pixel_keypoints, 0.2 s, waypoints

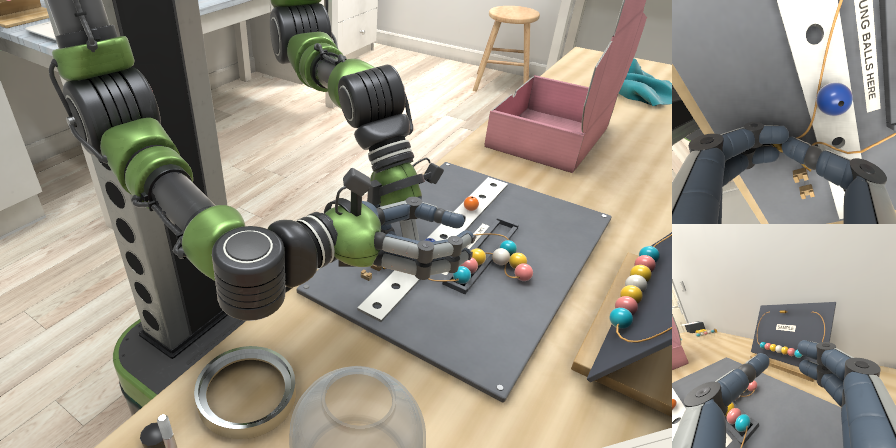R 135 11 622, 100 1 -1, -1 59 -81, 30, tips 0 -24 146, 12 23 147, -12 23 147. L 83 42 832, 0 81 59, 49 51 -71, 0, tips 0 7 128, 12 -5 128, -12 -11 132. Base. Camera 523, 0 -81 -59

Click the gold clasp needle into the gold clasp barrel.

R512510500613494497620531503t500500500i500500500m500500500 L558437499557543499550532499t500500500i500498501m500502499 B500500500
